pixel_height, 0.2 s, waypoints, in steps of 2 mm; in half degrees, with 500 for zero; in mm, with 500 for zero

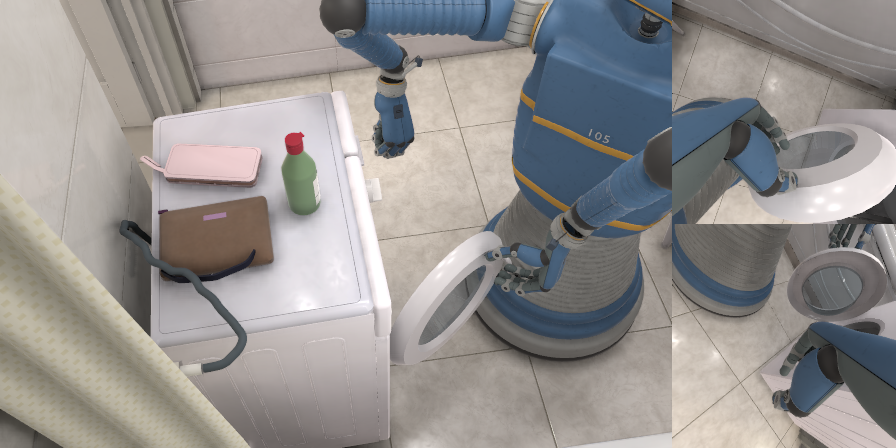R 41 1630 1419, -40 89 22, 36 37 -85, 20, tips 26 43 198, 31 107 200, 8 70 119, -19 64 107. L 334 1575 914, -77 54 33, -39 -82 42, 53, tips 27 -32 198, 37 -110 200, 8 -112 199, -22 -112 193. Camera 2214, -5 82 56, 100 7 0

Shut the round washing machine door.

R381142292502500501499t500500500i501500500m500500500r500500500 L498268320500500500491t499495500i500505500m499505500r500505500
